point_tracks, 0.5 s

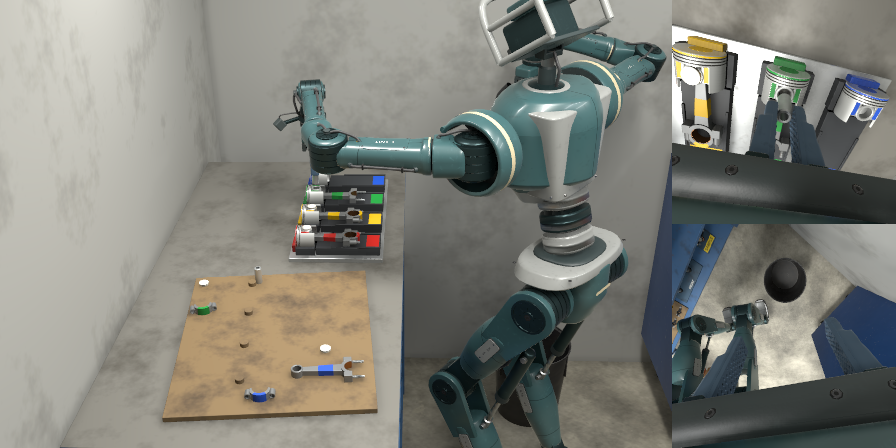R 542 -331 2302, 4 87 49, 71 -37 60, 80. L -54 -142 2143, 4 88 48, 8 -48 87, 15. Base. Camera 1025, -4 -88 -48
0: (533.0, 62.4, 2.244)
1: (519.6, 109.3, 2.272)
2: (539.9, 99.0, 2.332)
10: (311.9, 124.8, 2.086)
11: (315.0, 165.2, 2.158)
12: (313.6, 170.8, 2.128)
base: (0.000, 0.000, 0.000)

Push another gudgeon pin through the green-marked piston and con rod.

0: (533.0, 62.4, 2.244)
1: (519.5, 109.3, 2.272)
2: (539.9, 99.0, 2.332)
10: (312.5, 135.5, 2.100)
11: (315.4, 176.5, 2.166)
12: (314.6, 179.8, 2.149)
